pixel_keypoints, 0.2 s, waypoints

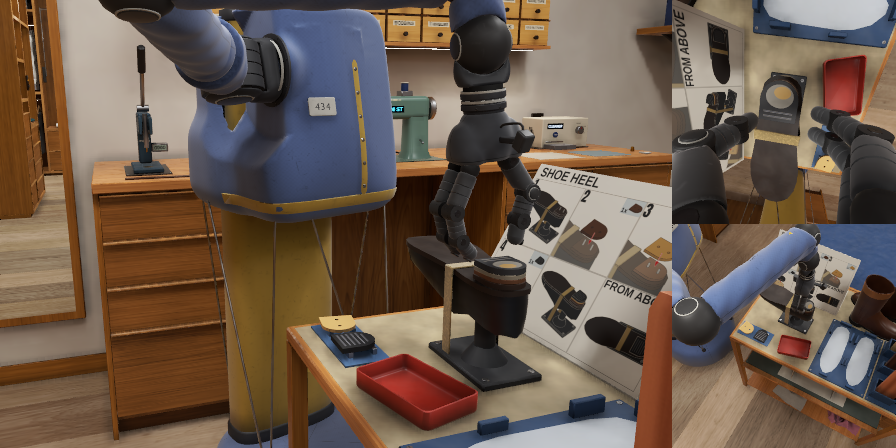R 216 19 881, 10 96 25, -91 19 -36, 67, tips 0 -46 177, 15 44 178, -15 44 178. Camera 416, 0 -98 -22

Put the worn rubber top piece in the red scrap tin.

R666389507687512501631519502t500500500i500500500m500500500
